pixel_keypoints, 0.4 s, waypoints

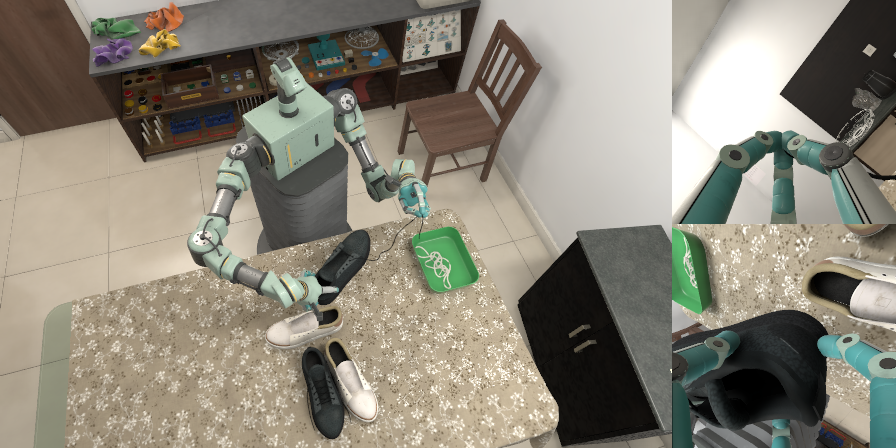R -51 216 1391, 36 14 92, -93 11 35, 82, tips 0 -52 147, 37 20 146, -47 24 147. L 250 -35 1265, 10 61 -79, -88 43 22, 0, tips 0 4 148, 4 -5 148, -6 -4 148. Base. Camera 1564, -1 -52 -85

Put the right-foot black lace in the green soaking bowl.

R466599499494598501469599497t499526495i488495498m531473489 L578441493577482499596469490t500473481i467521470m534520470 B500500500
